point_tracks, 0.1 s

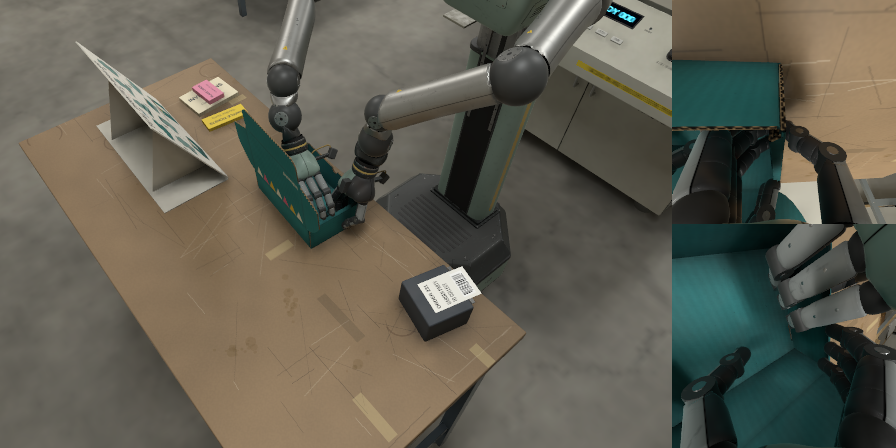R -53 -36 1287, 27 91 32, 38 20 -90, 85, tips 0 -49 145, 23 54 146, 0 54 146, -23 48 147. L 22 -4 1290, -28 78 56, 57 61 -56, 4, tips 0 3 144, 23 -20 145, 0 -19 145, -23 -18 146. Base. Camera 1053, 1 -61 -79
0: (298.6, 161.6, 1.249)
1: (306.0, 204.4, 1.335)
2: (320.9, 212.1, 1.239)
3: (0.000, -0.049, 0.145)
4: (0.023, 0.054, 0.146)
5: (0.000, 0.054, 0.146)
6: (-0.023, 0.048, 0.147)
10: (359.0, 180.8, 1.222)
11: (347.0, 224.3, 1.283)
12: (341.3, 218.3, 1.296)
13: (0.000, 0.003, 0.144)
14: (0.023, -0.020, 0.145)
15: (0.000, -0.019, 0.145)
16: (-0.023, -0.018, 0.146)
base: (0.000, 0.000, 0.000)

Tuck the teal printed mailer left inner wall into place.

0: (299.0, 163.5, 1.254)
1: (306.6, 205.7, 1.336)
2: (319.3, 213.5, 1.255)
4: (0.023, 0.041, 0.147)
5: (0.000, 0.042, 0.147)
6: (-0.023, 0.048, 0.146)
10: (359.0, 180.7, 1.222)
11: (346.5, 223.6, 1.284)
12: (341.8, 218.7, 1.295)
13: (0.000, -0.009, 0.138)
14: (0.023, -0.012, 0.142)
15: (0.000, -0.009, 0.142)
16: (-0.023, -0.007, 0.143)
